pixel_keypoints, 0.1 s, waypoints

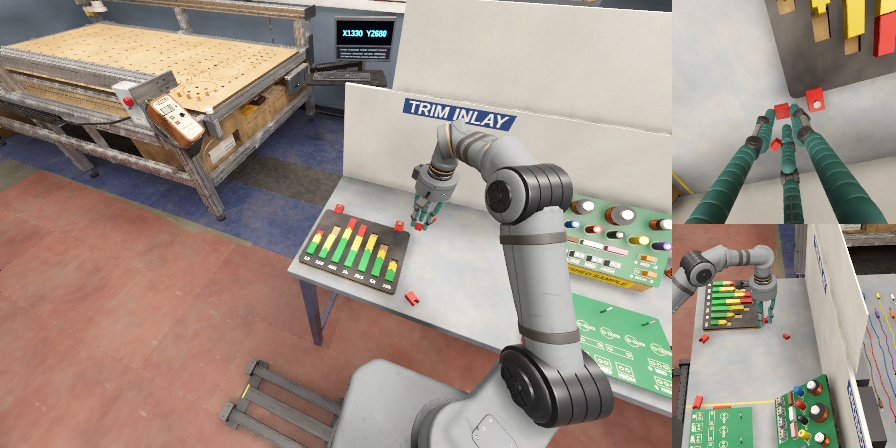R 270 -5 808, 0 64 77, -100 7 -6, 27. Base. Camera 673, 0 -64 -77

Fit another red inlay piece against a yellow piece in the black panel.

R576456496573496496561498496 B500501500
